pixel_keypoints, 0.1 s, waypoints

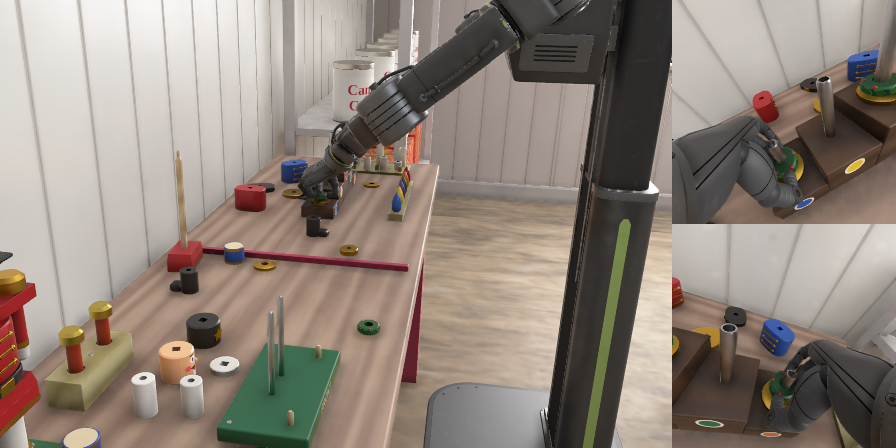R 11 -158 1766, -19 98 6, -86 -19 48, 18, tips 14 18 91, 14 59 92, 5 38 54, -8 36 48, -18 34 44. L -37 -60 1532, 7 78 63, 98 6 -18, 17, tips 14 -18 91, 14 -59 92, 6 -37 55, -8 -35 49, -18 -34 44. Base. Camera 507, 1 -94 -34

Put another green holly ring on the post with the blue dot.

R512352503507420505499418501t500503499i501495499m500500501r500499501l500500500 L479396501488461501478461500t500499499i500505498m500500500r500500500l501501500 B500500500
